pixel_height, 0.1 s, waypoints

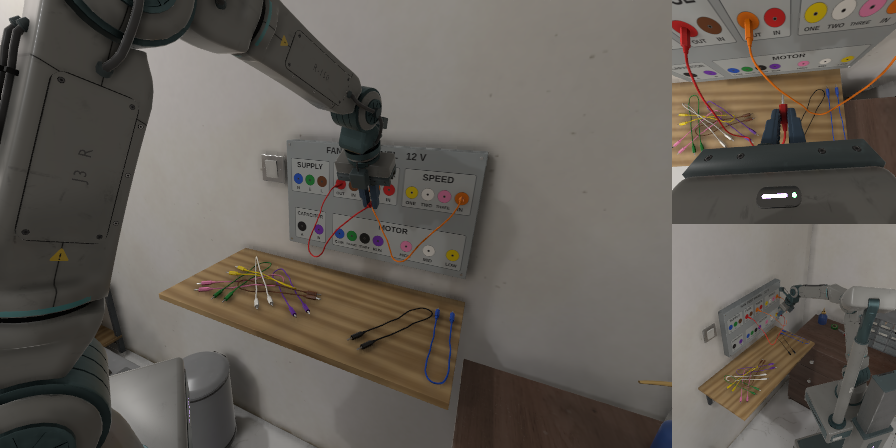R 81 183 666, 21 86 46, 90 1 -43, 10. Base. Camera 487, 1 34 94, 100 -2 0

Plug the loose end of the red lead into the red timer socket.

R378195303501500499490 B500500500
